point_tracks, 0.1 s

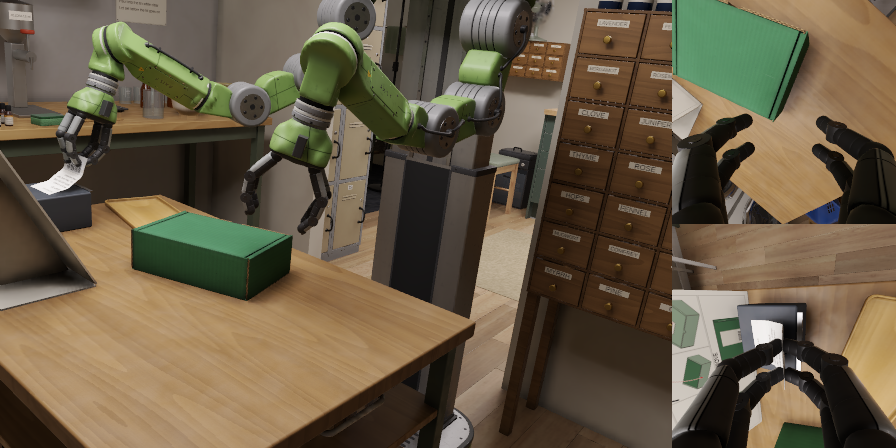R -536 -133 1229, -33 94 1, 57 19 80, 0, tips 19 -7 147, 18 4 146, -18 6 144, -18 -6 146. L -89 -17 933, -33 90 29, 94 33 5, 70, tips 18 43 146, 18 -43 147, -18 -43 146, -18 42 146. Base. Camera 1277, 9 -95 -30
0: (94.4, 103.9, 1.229)
1: (71.1, 157.4, 1.221)
2: (79.9, 160.1, 1.237)
3: (0.019, -0.007, 0.147)
4: (0.018, 0.004, 0.146)
5: (-0.018, 0.006, 0.144)
6: (-0.018, -0.006, 0.146)
10: (302.4, 140.3, 0.899)
11: (305.3, 221.6, 0.935)
12: (250.9, 202.3, 0.931)
13: (0.018, 0.043, 0.146)
14: (0.018, -0.043, 0.147)
15: (-0.018, -0.043, 0.146)
16: (-0.018, 0.042, 0.146)
base: (0.000, 0.000, 0.000)

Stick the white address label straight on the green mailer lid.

0: (89.1, 92.8, 1.213)
1: (66.9, 147.6, 1.209)
2: (76.2, 150.2, 1.225)
3: (0.019, 0.008, 0.139)
4: (0.018, -0.013, 0.138)
5: (-0.018, -0.008, 0.138)
6: (-0.018, 0.011, 0.137)
10: (302.3, 140.5, 0.898)
11: (305.2, 221.8, 0.935)
12: (250.8, 202.5, 0.931)
14: (0.018, -0.043, 0.146)
15: (-0.018, -0.042, 0.146)
